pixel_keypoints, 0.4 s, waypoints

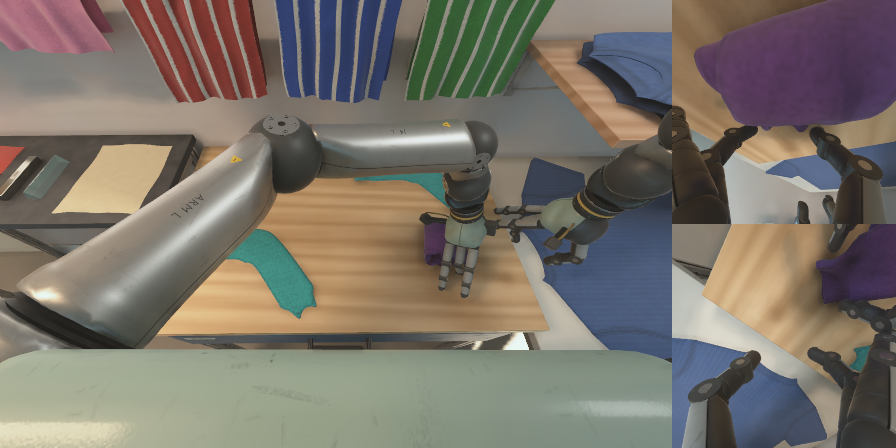R 429 52 549, 1 54 84, -67 -62 40, 54, tips 0 -37 145, 23 100 131, 0 35 147, -23 102 129. L 312 77 606, 35 67 66, 53 -72 45, 60, tips 0 39 145, 23 -103 129, 0 -38 146, -23 -101 130. Base. Head 0 57. Camera 1390, 0 -54 -84

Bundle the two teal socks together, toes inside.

R739488500714553498678517502t500500500i500503497m500500500 L638479416642512437629556432t500501500m500500500r500499499 B500500500 E500499
